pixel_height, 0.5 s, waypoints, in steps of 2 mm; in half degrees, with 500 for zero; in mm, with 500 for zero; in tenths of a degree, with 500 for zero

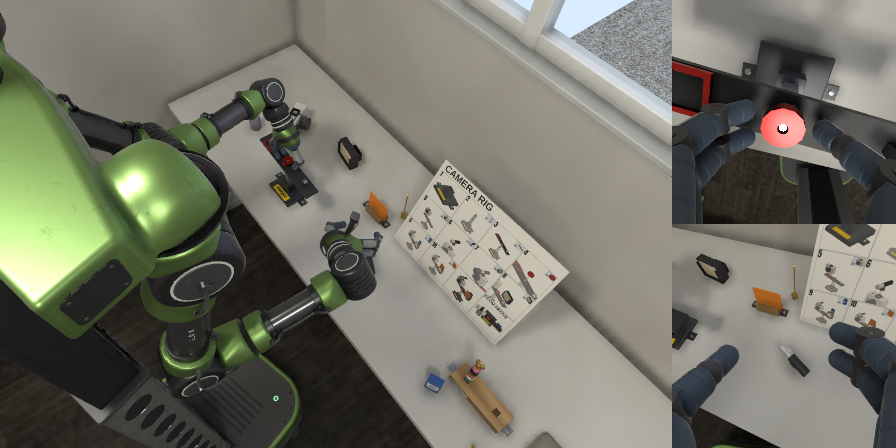R 55 1036 619, 36 64 67, 88 0 -47, 69, tips 0 -44 146, 12 42 147, -12 42 147. L -143 1172 953, -5 100 5, 70 7 -71, 44, tips 0 31 145, 12 -30 146, -12 -29 146. Base. Camera 2124, 0 85 53, 100 0 0

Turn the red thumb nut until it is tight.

R357232544500500500501t500500499i500500500m500500500 L287159475500364499500t500500500i500500500m500500500 B500500500
